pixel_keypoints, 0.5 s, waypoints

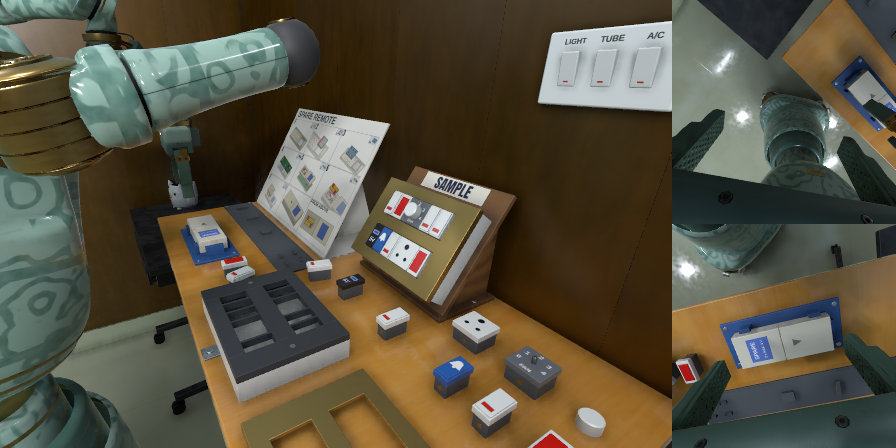R -321 -84 747, 1 92 39, -50 -34 80, 110. L -488 -254 799, 0 92 38, 87 19 -46, 110. Base. Camera 350, 0 -92 -38

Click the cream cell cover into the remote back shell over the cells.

R337351499353450498343429499 L270243501301333501267329500 B500500501
